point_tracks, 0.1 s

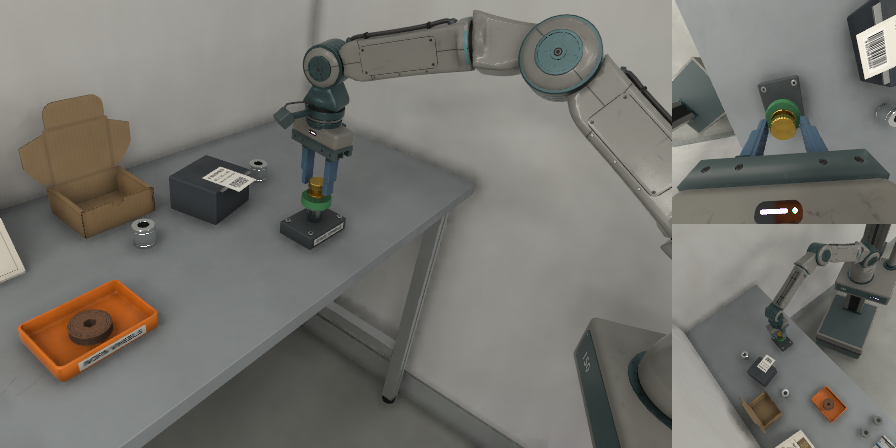R -35 -78 965, -11 83 55, -70 -46 55, 45. Camera 575, 12 -83 -54
0: (322.5, 121.7, 0.899)
1: (328.4, 188.8, 0.947)
2: (304.8, 174.5, 0.982)

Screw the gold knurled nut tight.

0: (322.8, 121.4, 0.900)
1: (333.1, 185.5, 0.959)
2: (300.3, 177.4, 0.972)
